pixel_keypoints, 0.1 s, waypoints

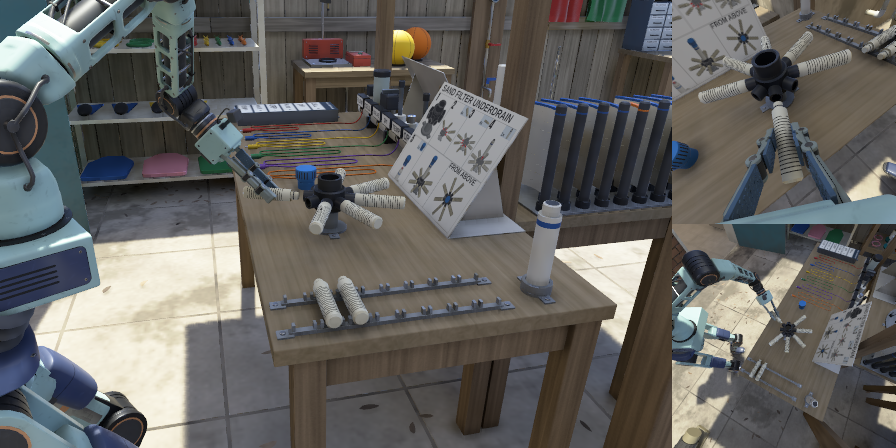R -153 -77 1239, 68 70 21, -15 42 -90, 26. Base. Camera 534, 2 -91 -42

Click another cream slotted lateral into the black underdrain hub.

R394390500433446491431451510 B500500500
